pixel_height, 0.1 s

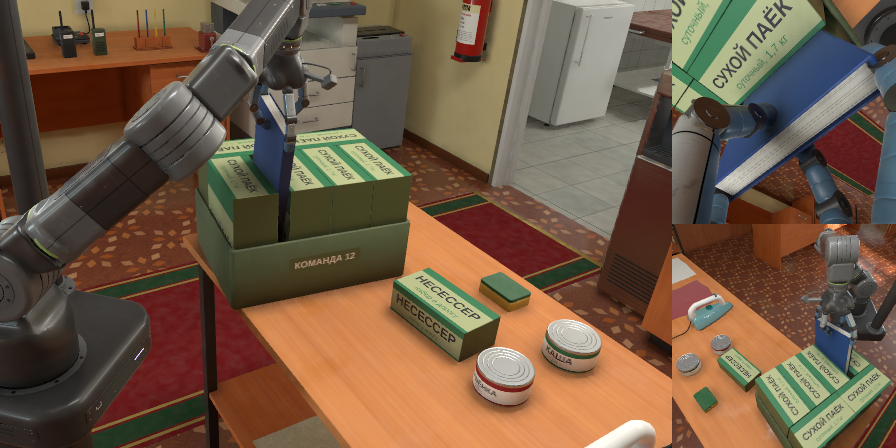R -87 427 1164, -9 98 19, -91 0 -41, 17, tips 0 -18 145, 76 0 148, 0 15 146, -77 0 147. Camera 796, 3 48 88, 100 -6 0

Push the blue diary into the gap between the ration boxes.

R272135336487500494485t500523486i449502498m499463474r550504498
